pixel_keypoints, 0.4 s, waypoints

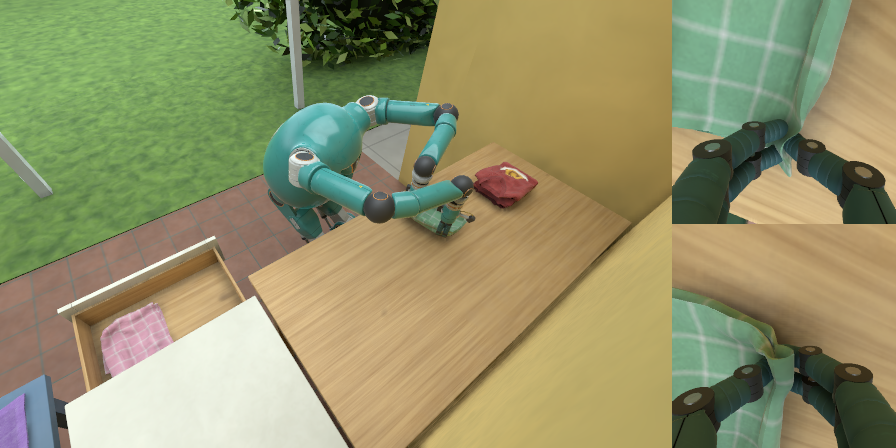R 403 30 1198, -1 65 76, -46 67 -58, 0, tips 0 -13 144, 12 2 146, -12 3 145. L 299 -44 1256, -2 65 76, -45 67 -59, 0, tips 0 8 145, 12 -5 147, -12 -7 146. Base. Camera 1763, 2 -65 -76

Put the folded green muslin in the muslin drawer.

R635417415t500515493i500488494m500489494 L598390420t500480489i500517491m500513494 B500500500
